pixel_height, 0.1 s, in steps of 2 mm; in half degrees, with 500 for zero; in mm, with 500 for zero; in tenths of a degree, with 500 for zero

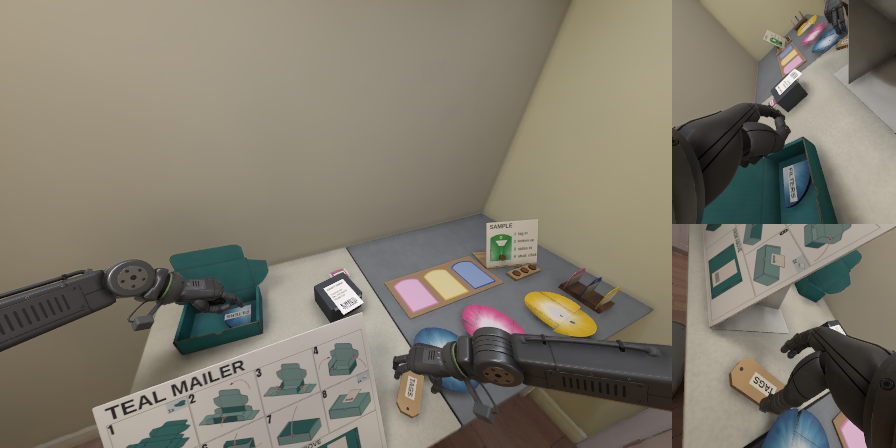R 181 578 226, -1 100 0, -91 -1 42, 69, tips 12 -1 105, 20 80 106, 5 80 105, -8 34 55, -18 32 50. L -285 481 334, 6 100 4, -84 7 -53, 0, tips 27 -66 79, 24 -92 102, 5 -33 54, -8 -32 49, -18 -31 46. Base. Camera 1453, 0 55 83, 100 0 0

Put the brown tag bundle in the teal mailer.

R414381433500501499501t500499500i500500500m500499500r500500500l500500500 L218311486t501500501i500500500m500500500r500500500l500500500 B500500500
